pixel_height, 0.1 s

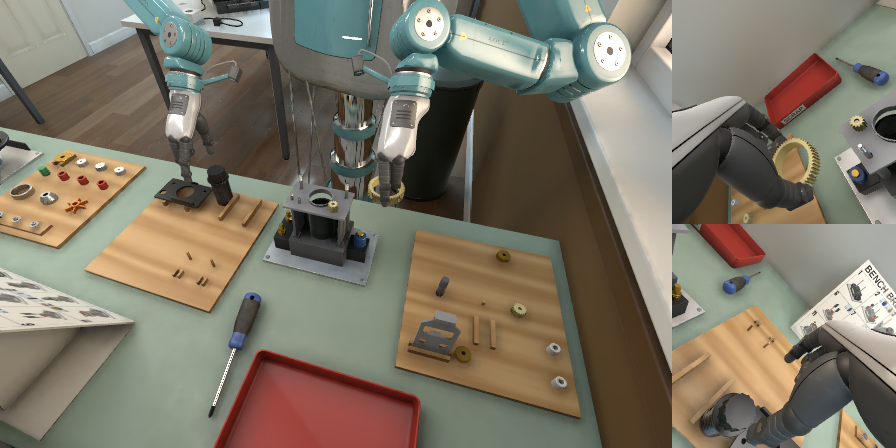R -280 423 553, 0 100 0, -19 0 -98, 57, tips 15 -2 124, 15 96 125, 6 44 74. L 86 359 412, 1 100 0, 17 0 99, 34, tips 15 -13 125, 15 -81 126, 6 -44 66. Base. Camera 567, 0 74 67, 100 -1 0

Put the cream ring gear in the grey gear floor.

R198162144t501500501i500500500m500500500 L350171222500516500485t501494500i500505500m500500500
